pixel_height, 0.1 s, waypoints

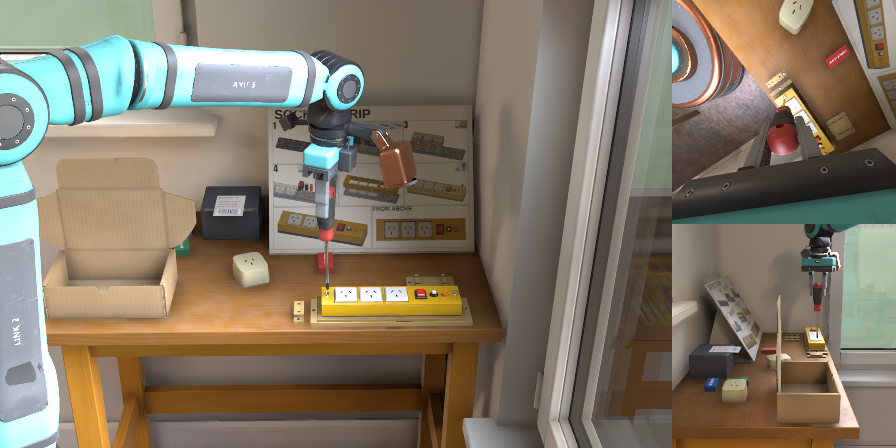R -15 694 1377, -4 100 1, 37 1 93, 31. Base. Camera 918, 0 47 88, 100 0 0

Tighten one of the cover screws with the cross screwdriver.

R326204225501422500491 B500500500
